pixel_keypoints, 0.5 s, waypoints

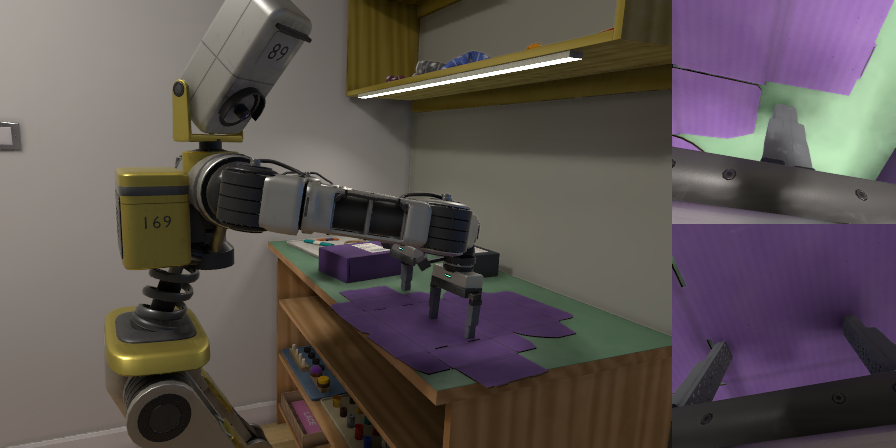R 252 216 1039, -9 99 14, -45 -16 88, 110. L 192 169 1300, -3 98 20, -45 -19 87, 0. Base. Camera 400, 2 -99 -17

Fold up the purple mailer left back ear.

R620574501635670497593638503 L575532491570594491574597491 B500500500
